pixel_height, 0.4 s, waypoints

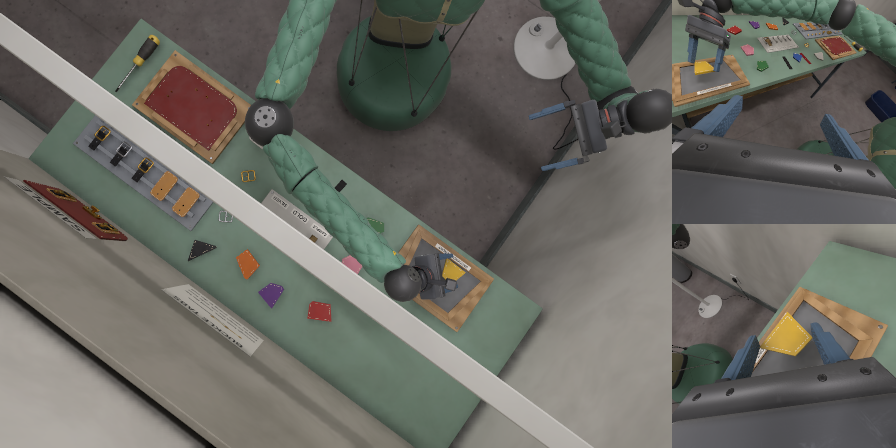R 319 1167 -39, 73 67 11, 14 1 -99, 72. L 479 965 263, -83 54 -16, -24 -7 97, 110. Base. Camera 1259, 1 100 8, 100 -1 0

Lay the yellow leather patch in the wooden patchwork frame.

R452271048499496500492 L540141294500500500500 B500500500
